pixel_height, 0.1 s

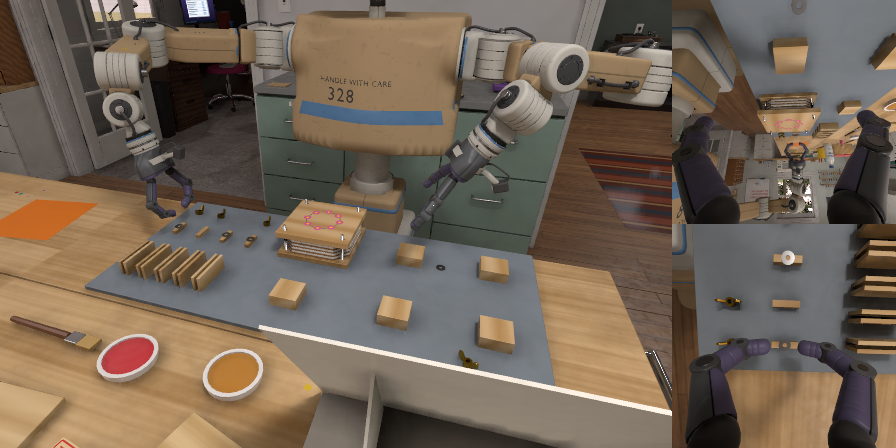R -344 426 787, 33 94 -11, -31 0 -95, 28, tips 0 -23 130, 0 22 131. L 161 351 683, -56 81 17, -30 -1 -95, 126, tips 0 90 136, 0 -89 137. Base. Camera 482, 0 50 87, 100 0 0

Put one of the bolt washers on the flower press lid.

R178214047500500501501t500500500i500500500 L419203131500500500500i500500500 B500500500
